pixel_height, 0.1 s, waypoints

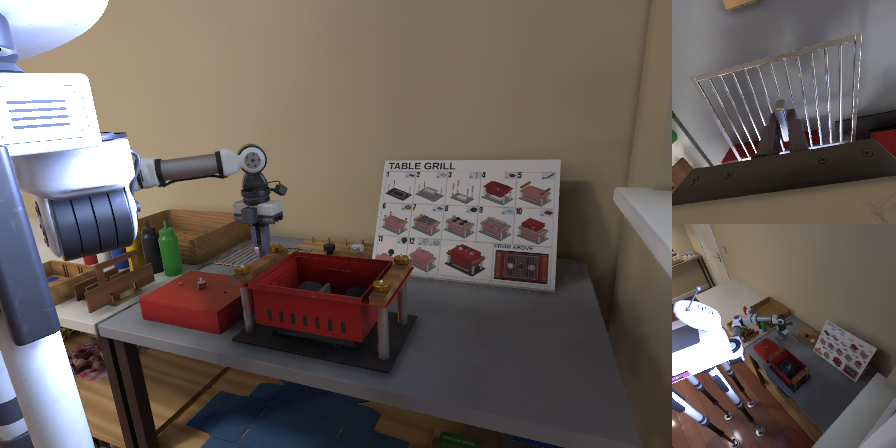R -205 335 981, 0 100 0, 91 0 -41, 12. Base. Camera 423, -2 28 96, 100 6 0

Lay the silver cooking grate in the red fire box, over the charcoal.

R264210188500501499488 B500500500
